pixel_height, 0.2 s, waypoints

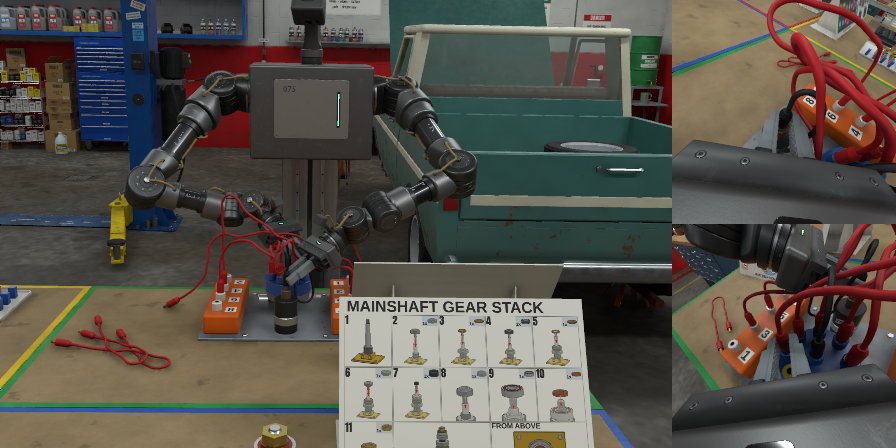R -78 555 1708, 62 50 -60, -69 -1 -72, 15. L -100 556 1552, -73 51 -45, -53 0 85, 15. Base. Camera 697, 1 26 96, 100 -2 0

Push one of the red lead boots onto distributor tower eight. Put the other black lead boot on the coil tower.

R301257141501500500485 L288278139500500500485 B500500500
